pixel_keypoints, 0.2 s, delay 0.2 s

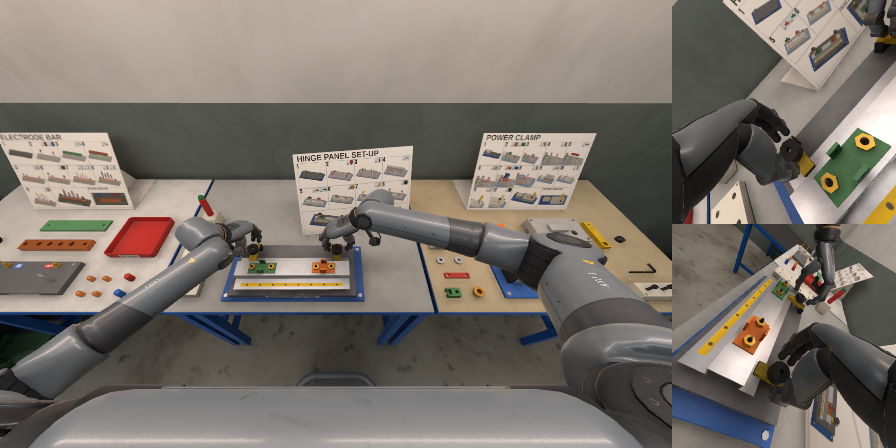R 6 75 736, 1 61 79, -100 -7 6, 44, tips 17 17 123, 26 77 125, 6 77 124, -13 40 66. L -278 73 735, 0 62 78, -27 75 -60, 44, tips 17 -16 123, 26 -77 125, 6 -77 125, -13 -40 66. Base. Head 0 52. Camera 716, 0 -61 -79

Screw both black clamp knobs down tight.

R500499499509523522491542476t500500500i500500500m500501500r500500500 L403498499417541507413523493t500500500i500500500m500500500r500500500 B500500500
